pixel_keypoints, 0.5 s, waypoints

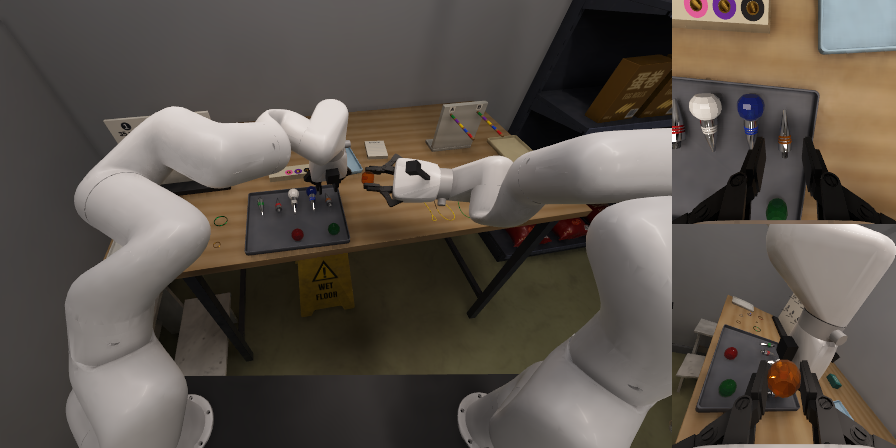R 95 -112 713, -98 -10 14, 12 -98 15, 33. L -26 -116 859, -6 46 88, 97 -19 16, 40. Camera 644, 0 -66 -75

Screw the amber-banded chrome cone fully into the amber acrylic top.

R586437500536443501538419499 L492421542499455535483459537
